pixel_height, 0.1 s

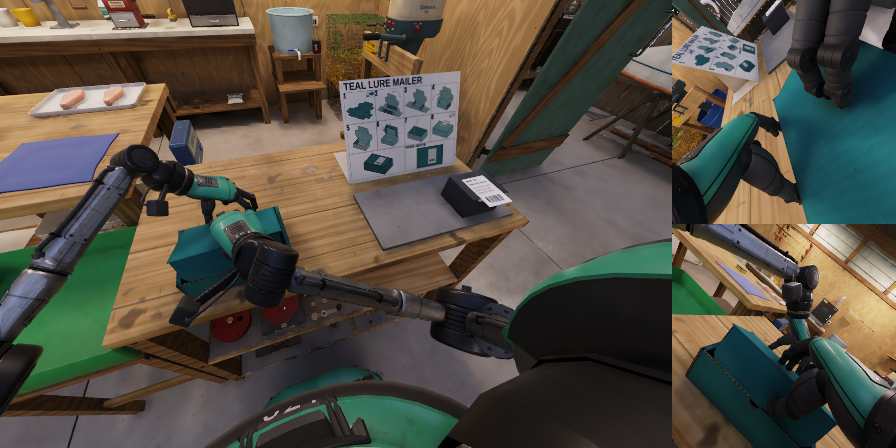R -199 384 259, -27 90 34, -58 -43 69, 51, tips 16 13 125, 24 79 125, 6 78 125, -10 40 66, -22 39 60. L -255 439 382, -3 100 6, -90 0 -44, 93, tips 14 7 124, 23 -101 126, 6 -101 126, -10 -40 66, -21 -39 60. Base. Head -18 46. Camera 497, 2 77 64, 100 -3 0

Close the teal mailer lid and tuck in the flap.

R233250108491500492489t500506500i500496500m500497500r500500498l501500498 L232217058500500500501t502500500i500500500m500500500r499500500l501500500 B500500500 E500500
